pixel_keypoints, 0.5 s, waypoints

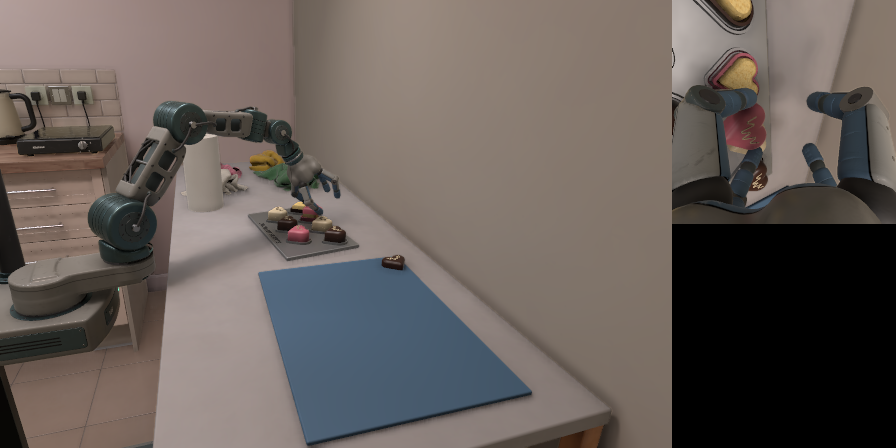R -41 -82 1392, 49 69 54, 85 -24 -48, 86, tips 0 -56 158, 49 0 157, 0 49 157, -55 0 158. Base. Camera 517, 1 -94 -35

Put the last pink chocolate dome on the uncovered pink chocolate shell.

R465420508473468505498456507t500505500i499500500m500500499r507502499 B500500500
